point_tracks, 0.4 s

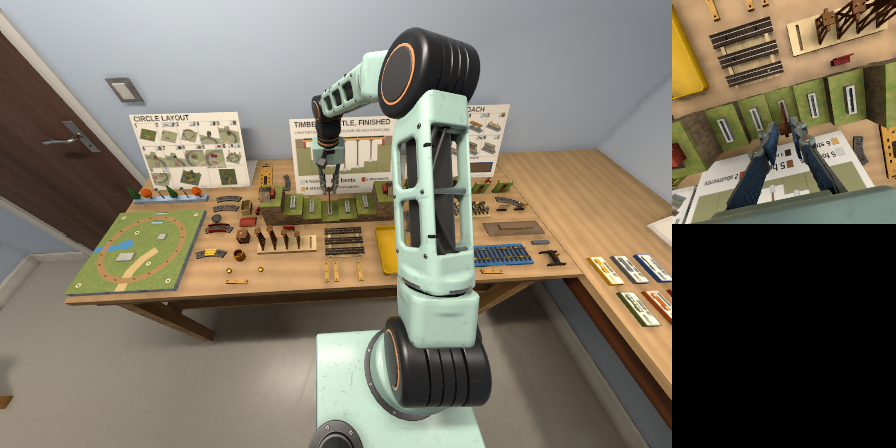R -24 -131 804, -1 61 79, -100 4 -4, 22. Base. Camera 698, 0 -61 -79
0: (327.7, 158.4, 0.709)
1: (334.2, 186.2, 0.805)
2: (322.5, 186.6, 0.803)
base: (0.000, 0.000, 0.000)

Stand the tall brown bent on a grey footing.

0: (320.1, 151.2, 0.668)
1: (327.8, 181.2, 0.765)
2: (315.6, 181.7, 0.763)
